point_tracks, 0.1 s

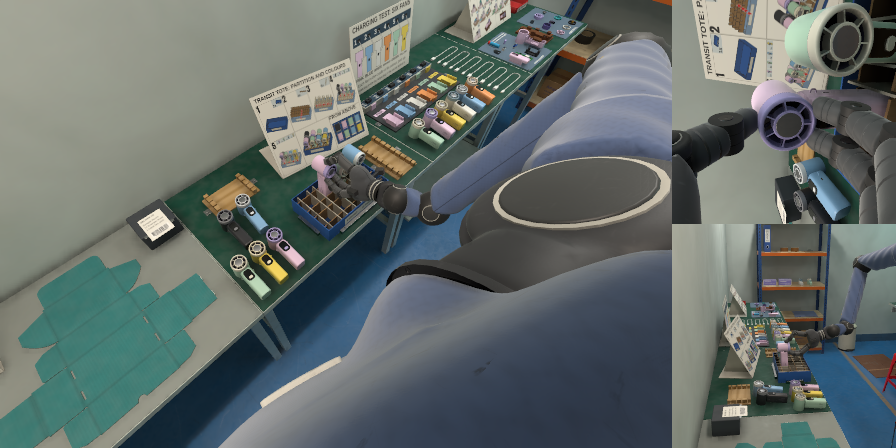R -16 -167 1010, -67 -39 63, 19 73 65, 42, tips 0 -32 176, 15 33 178, -15 31 177. Base. Camera 1719, 0 -55 -83
0: (357.2, 181.7, 0.934)
1: (328.0, 161.7, 0.990)
2: (331.9, 178.1, 1.030)
3: (0.000, -0.032, 0.176)
4: (0.015, 0.033, 0.178)
5: (-0.015, 0.031, 0.177)
base: (0.000, 0.000, 0.000)

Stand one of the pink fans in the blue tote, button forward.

0: (356.4, 190.6, 0.952)
1: (328.3, 171.1, 1.009)
2: (331.2, 182.7, 1.041)
3: (0.000, -0.010, 0.168)
4: (0.015, 0.014, 0.173)
5: (-0.015, 0.015, 0.173)
base: (0.000, 0.000, -0.001)
